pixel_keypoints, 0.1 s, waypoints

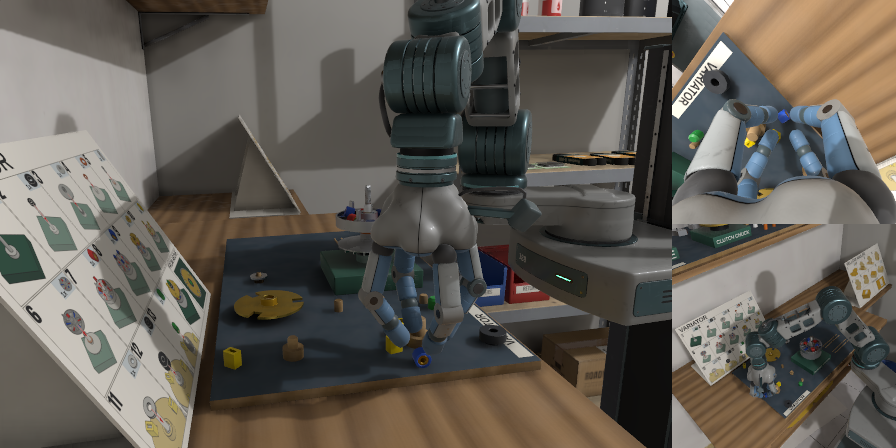R 93 112 535, 2 97 24, -97 8 -23, 30, tips 0 -24 157, 25 0 158, 0 24 157, -24 0 157. Base. Camera 1154, -2 -97 -24

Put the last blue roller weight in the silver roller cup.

R587514507608668508561677506t500499500i500500499m500500500r500500500 B501500500
